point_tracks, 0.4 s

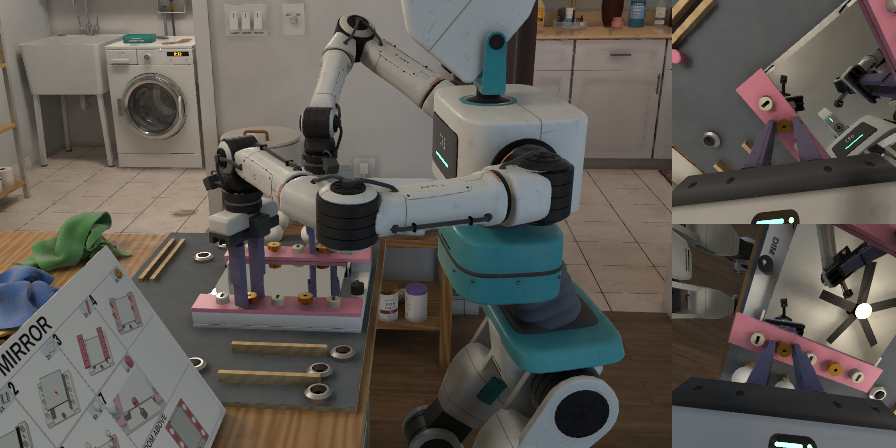R -28 46 1562, 2 94 35, -99 6 -11, 32. L -154 127 1351, 2 94 35, 58 -30 76, 32. Base. Camera 651, -2 -94 -35
0: (319.9, 189.8, 1.520)
1: (333.9, 244.5, 1.565)
2: (309.0, 246.2, 1.559)
10: (244.4, 231.6, 1.309)
11: (258.3, 289.0, 1.371)
12: (238.7, 299.9, 1.331)
base: (0.000, 0.000, 0.000)

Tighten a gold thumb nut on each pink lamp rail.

0: (319.9, 189.9, 1.520)
1: (332.2, 242.8, 1.575)
2: (310.4, 248.1, 1.550)
10: (244.5, 231.5, 1.309)
11: (253.1, 288.1, 1.375)
12: (244.1, 300.9, 1.327)
